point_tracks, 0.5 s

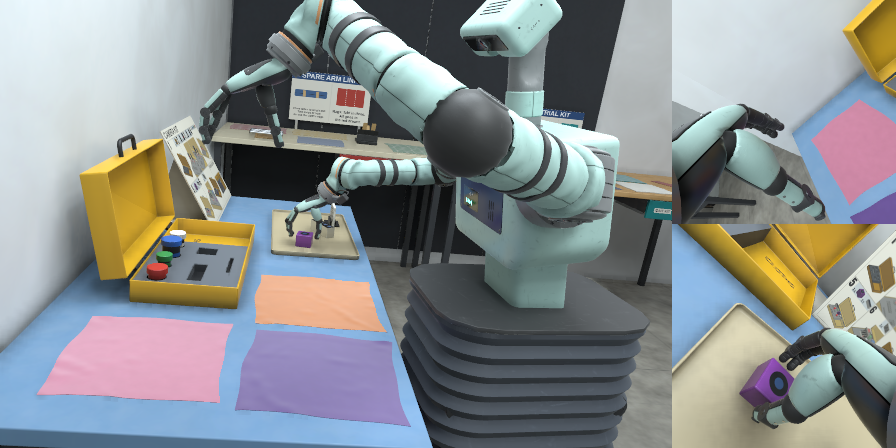R -86 26 1515, -10 95 28, -99 -12 6, 56, tips 13 5 105, 18 74 105, 3 73 105. L -130 -121 791, -10 96 28, 98 5 19, 81, tips 13 10 103, 18 -89 104, 3 -90 105. Base. Camera 488, 11 -96 -28
0: (307.1, 189.5, 1.481)
1: (317.2, 234.6, 1.512)
2: (289.2, 231.1, 1.517)
3: (0.013, 0.005, 0.105)
4: (0.018, 0.074, 0.105)
5: (0.003, 0.073, 0.105)
10: (247.8, 48.1, 0.758)
11: (278.4, 139.9, 0.801)
12: (205.9, 134.1, 0.781)
13: (0.013, 0.010, 0.103)
14: (0.018, -0.089, 0.104)
15: (0.003, -0.090, 0.105)
base: (0.000, 0.000, 0.000)

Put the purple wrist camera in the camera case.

0: (307.1, 190.2, 1.481)
1: (315.1, 235.1, 1.513)
2: (291.2, 232.1, 1.516)
3: (0.013, 0.010, 0.105)
4: (0.018, 0.068, 0.105)
5: (0.003, 0.068, 0.105)
10: (248.1, 48.0, 0.758)
11: (278.5, 139.9, 0.801)
12: (206.0, 134.1, 0.781)
